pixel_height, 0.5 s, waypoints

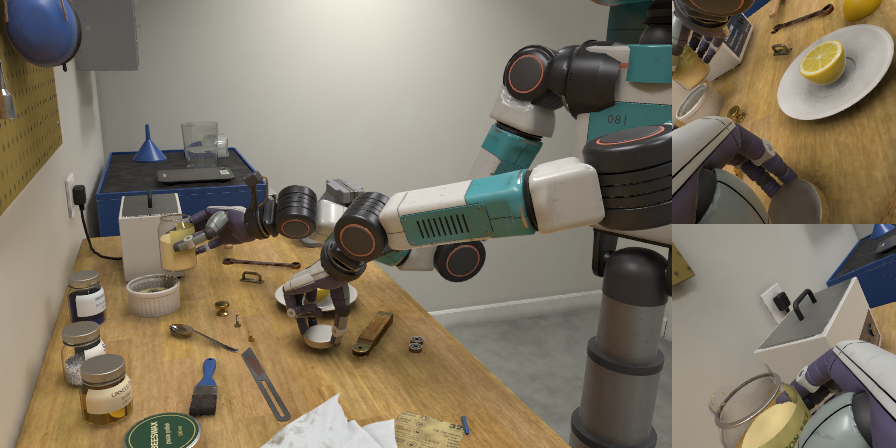R -278 329 1003, -83 36 -41, -44 0 90, 53, tips 18 11 124, 19 79 123, 3 78 123, -13 77 119, -28 67 108. L -21 415 828, 0 100 0, 71 0 -71, 44, tips 16 -16 122, 24 -75 123, 6 -74 123, -8 -29 72, -16 -30 63. Camera 445, 0 28 96, 100 -1 0

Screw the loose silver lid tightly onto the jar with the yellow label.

R210251115499482500485t503554476i500465492m502479494r500495499l501498500 L349290116500497501485t502465488i497518497m500522493r500502494l500500496
